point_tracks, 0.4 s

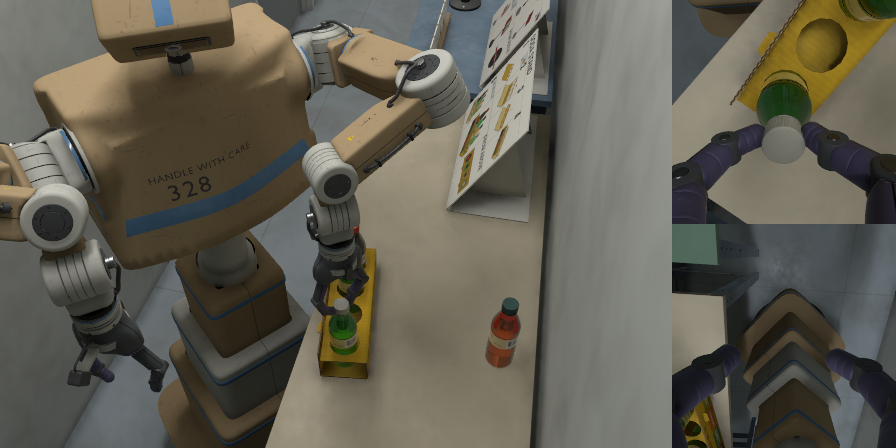R -293 221 952, 5 70 71, -97 -13 19, 58, tips 0 -38 146, 0 37 147. L 8 144 1203, 5 70 71, 83 -42 36, 21, tips 0 19 145, 0 -19 146. Base. Camera 1916, -5 -70 -72
0: (105.1, 328.9, 0.866)
1: (154.9, 382.9, 0.944)
2: (105.3, 373.3, 0.959)
3: (0.000, -0.038, 0.146)
4: (0.000, 0.037, 0.147)
10: (336.5, 259.1, 1.118)
11: (348.8, 297.7, 1.211)
12: (330.0, 308.2, 1.196)
13: (0.000, 0.019, 0.145)
14: (0.000, -0.019, 0.146)
base: (0.000, 0.000, 0.000)

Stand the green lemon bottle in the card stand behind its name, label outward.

0: (105.1, 329.0, 0.866)
1: (154.9, 382.9, 0.944)
2: (105.2, 373.3, 0.959)
3: (0.000, -0.037, 0.146)
10: (336.6, 258.8, 1.118)
11: (349.2, 297.3, 1.211)
12: (329.8, 308.1, 1.196)
13: (0.000, 0.021, 0.145)
14: (0.000, -0.021, 0.146)
